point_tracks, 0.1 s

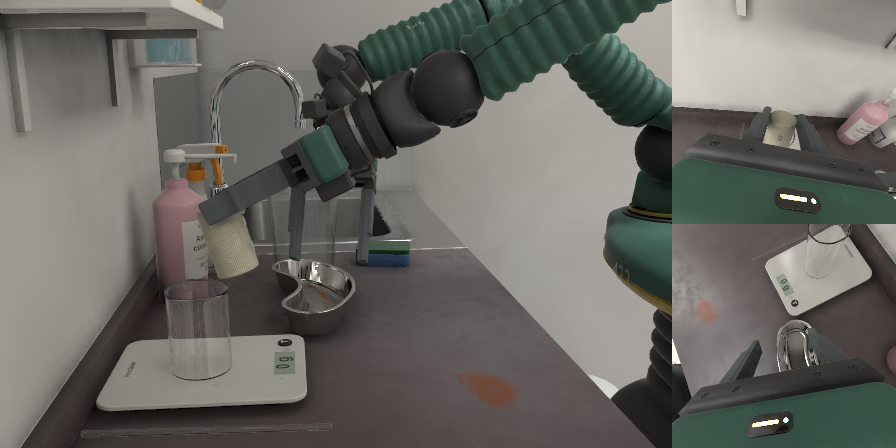R -10 37 898, -7 97 -22, -98 -3 18, 80. L -120 -21 713, -88 43 21, 12 -23 97, 45. Camera 359, -1 -97 -24
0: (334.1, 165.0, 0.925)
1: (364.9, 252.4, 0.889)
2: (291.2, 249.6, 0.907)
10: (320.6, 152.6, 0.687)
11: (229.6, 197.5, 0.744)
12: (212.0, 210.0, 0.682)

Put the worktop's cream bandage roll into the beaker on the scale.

0: (334.2, 165.0, 0.925)
1: (365.1, 252.3, 0.889)
2: (291.4, 249.5, 0.907)
10: (315.4, 167.2, 0.700)
11: (217.5, 200.3, 0.746)
12: (203.9, 211.8, 0.691)
